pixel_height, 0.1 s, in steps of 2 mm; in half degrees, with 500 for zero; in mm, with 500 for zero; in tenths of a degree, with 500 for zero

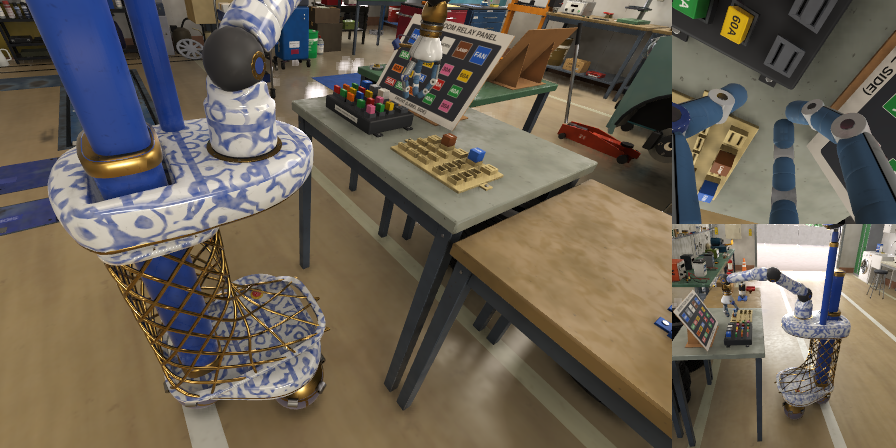R 263 295 1003, -1 100 0, 85 1 53, 26, tips 0 -41 147, 9 5 147, -9 5 148. Base. Camera 1254, 4 63 77, 100 -7 0

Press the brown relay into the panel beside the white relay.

R428096480500500500500t500500500i500500500m500500500 B500500500
